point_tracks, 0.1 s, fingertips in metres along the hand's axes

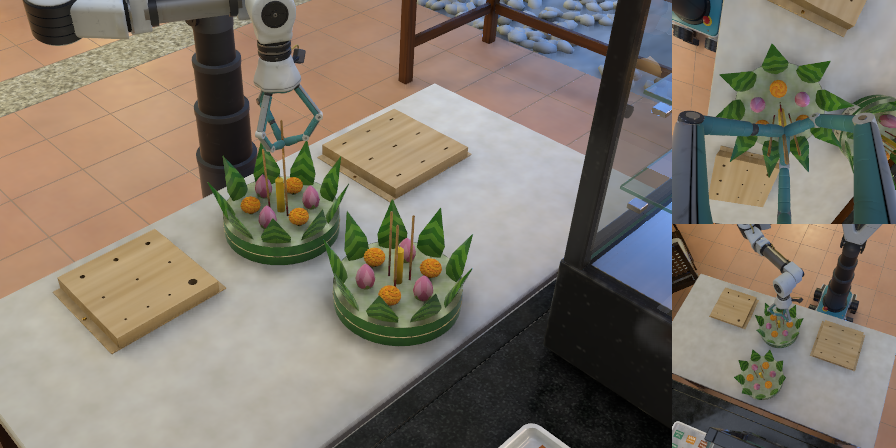R -99 -133 1609, 4 82 57, 53 46 -71, 0, tips 0 -6 166, 5 3 167, -6 4 167. Base. Camera 1056, -1 -78 -62
0: (278.0, 96.6, 1.541)
1: (280.6, 151.4, 1.617)
2: (285.7, 155.7, 1.602)
3 thumb: (0.000, -0.006, 0.166)
4 index: (0.005, 0.003, 0.167)
5 middle: (-0.006, 0.004, 0.167)
base: (0.000, 0.000, 0.000)

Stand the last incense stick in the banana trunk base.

0: (277.8, 103.2, 1.549)
1: (280.9, 157.5, 1.624)
2: (286.0, 161.7, 1.610)
3 thumb: (0.000, -0.001, 0.164)
4 index: (-0.001, -0.001, 0.163)
5 middle: (0.001, 0.000, 0.163)
